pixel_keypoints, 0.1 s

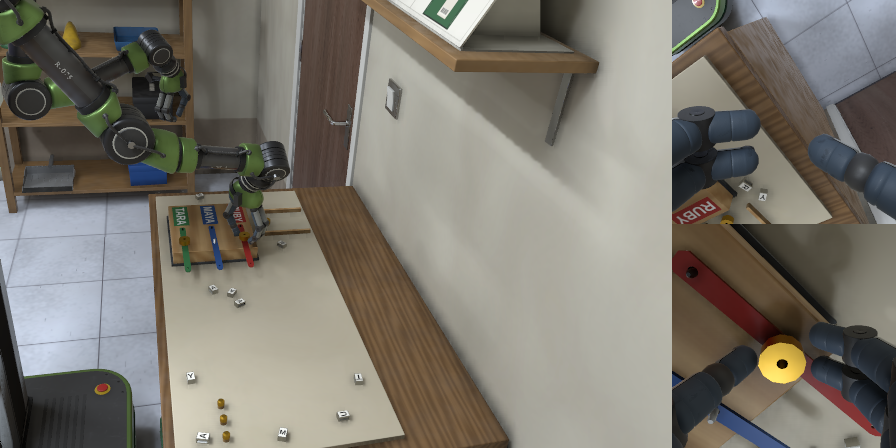R -232 25 1649, -9 86 51, 90 28 -33, 32, tips 0 -25 145, 12 24 146, -12 24 146. L -473 -309 1892, -7 86 50, 38 -44 81, 26, tips 0 22 129, 12 -21 131, -12 -21 131. Base. Camera 957, 10 -86 -51

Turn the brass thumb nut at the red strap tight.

R410451500397513491420512508t500500500i500500500m500500500 L337283500345337502334347498t500501500i500500500m500500500 B500500500
